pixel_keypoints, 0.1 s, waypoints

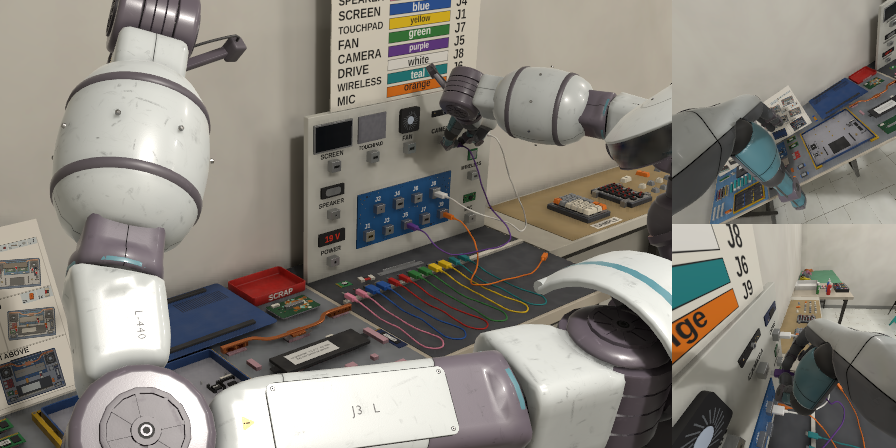R 270 -173 2133, -32 58 75, 83 -22 52, 0, tips 24 43 133, 28 71 136, 9 56 78. L -247 -40 1167, -1 93 38, 63 30 -72, 119, tips 21 14 152, 30 -130 154, 6 -130 154. Base. Camera 887, 1 -93 -38

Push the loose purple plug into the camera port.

R643330500615384499625382501t501506498i500494497m500500500 L291306500 B500500500
